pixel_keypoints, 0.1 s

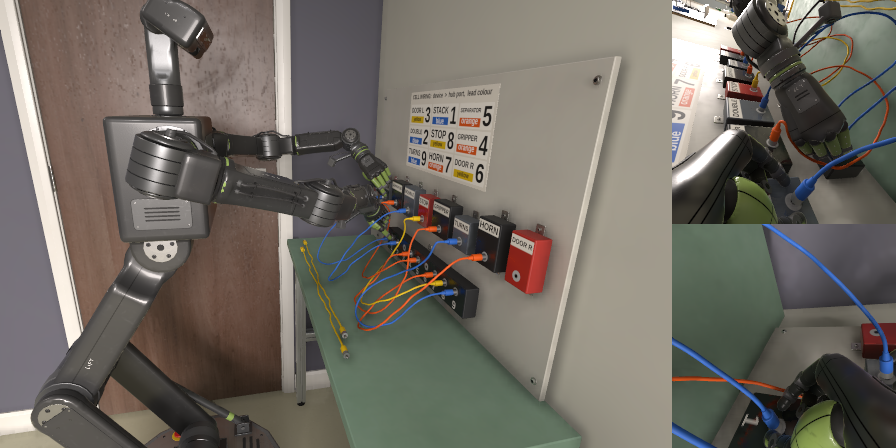R 171 36 1237, 64 69 34, -18 -29 94, 12, tips 15 28 124, 16 65 125, 6 44 74, -10 41 66, -21 39 60. L 161 -108 1277, 52 78 34, -19 -28 94, 17, tips 15 -22 124, 15 -65 125, 7 -43 73, -10 -40 67, -21 -39 59. Base. Camera 497, 2 -96 -29

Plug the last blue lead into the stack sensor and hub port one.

R528477500551517500548512500t500500500i499500500m500500500r500500500l500500500 L528409500544450504548455497t499500500i500500500m500500501r500500500l501500500 B500500500
